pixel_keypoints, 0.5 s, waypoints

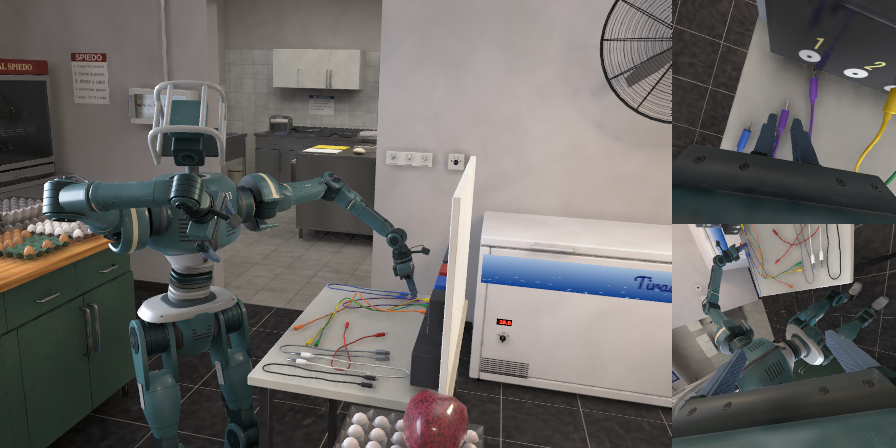R -264 24 1363, 16 42 89, -20 90 -39, 110. L 277 245 2098, 31 94 17, -18 24 -96, 21. Base. Camera 771, 2 -97 -24

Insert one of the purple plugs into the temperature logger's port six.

L567563504576613503576607503
